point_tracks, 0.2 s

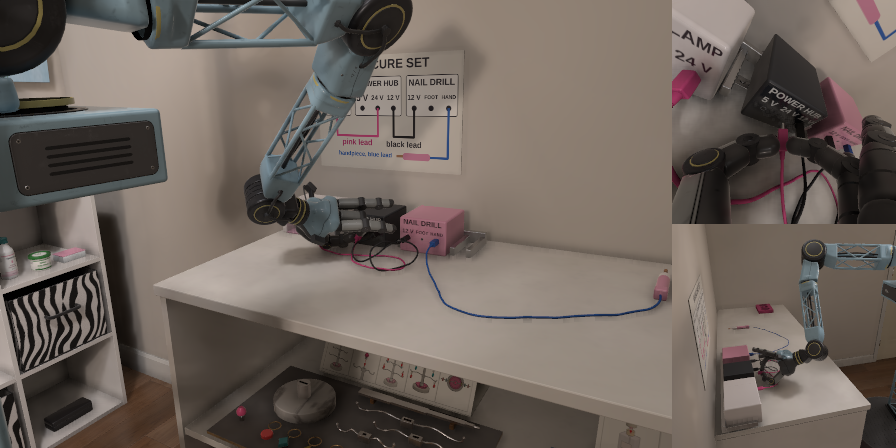R 54 27 1303, 74 28 61, 66 -47 -59, 6, tips 0 -17 158, 30 107 171, 0 13 161, -30 93 177. Base. Camera 420, -4 -96 -27
0: (319.8, 219.9, 1.230)
1: (353.6, 236.6, 1.311)
2: (361.1, 231.7, 1.296)
3: (0.000, -0.017, 0.158)
4: (0.030, 0.107, 0.171)
5: (0.000, 0.013, 0.161)
6: (-0.030, 0.093, 0.177)
base: (0.000, 0.000, 0.000)

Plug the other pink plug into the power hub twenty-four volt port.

0: (320.7, 219.2, 1.235)
1: (355.3, 235.5, 1.314)
2: (361.0, 231.7, 1.302)
3: (0.000, -0.009, 0.154)
4: (0.030, 0.108, 0.170)
5: (0.000, -0.002, 0.153)
